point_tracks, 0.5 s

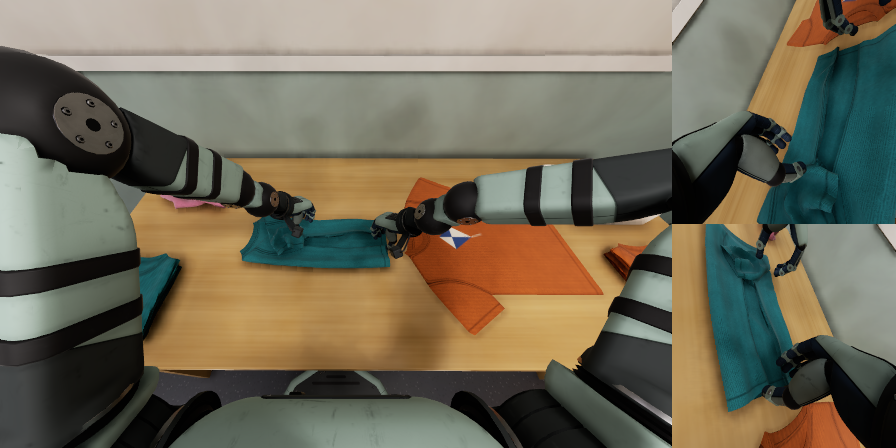R 126 46 606, 3 65 76, -56 -62 55, 31, tips 13 18 104, 17 61 106, 4 61 105, -10 62 102. L -89 0 634, 0 62 79, -53 67 -52, 32, tips 13 -17 104, 18 -62 105, 3 -61 105, -11 -62 102. Base. Head 0 52. Camera 583, 0 -61 -79
0: (388.3, 209.0, 0.515)
1: (388.1, 246.3, 0.592)
2: (375.4, 233.8, 0.620)
3: (0.013, 0.018, 0.104)
4: (0.017, 0.061, 0.106)
5: (0.004, 0.061, 0.105)
6: (-0.010, 0.062, 0.102)
10: (298.1, 192.3, 0.539)
11: (297.9, 229.3, 0.620)
12: (309.0, 217.0, 0.647)
13: (0.013, -0.017, 0.104)
14: (0.018, -0.062, 0.105)
15: (0.003, -0.061, 0.105)
16: (-0.011, -0.062, 0.102)
base: (0.000, 0.000, 0.000)
head: (0.000, 0.908)

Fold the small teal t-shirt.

0: (390.8, 213.3, 0.507)
1: (391.6, 247.4, 0.591)
2: (374.4, 237.9, 0.611)
3: (0.013, 0.017, 0.105)
4: (0.017, 0.062, 0.106)
10: (325.8, 185.5, 0.552)
11: (320.1, 220.9, 0.637)
12: (334.2, 212.2, 0.657)
